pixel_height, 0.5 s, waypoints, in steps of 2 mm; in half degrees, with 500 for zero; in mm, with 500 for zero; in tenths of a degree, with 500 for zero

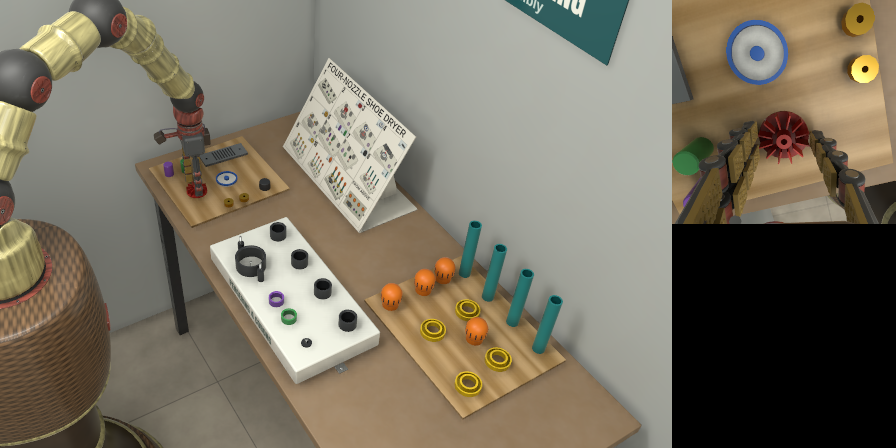R -331 1352 1584, -1 100 -1, 34 -1 -94, 54. Base. Camera 2144, 3 69 73, 100 -4 0

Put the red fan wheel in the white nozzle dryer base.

R218193442500539500497
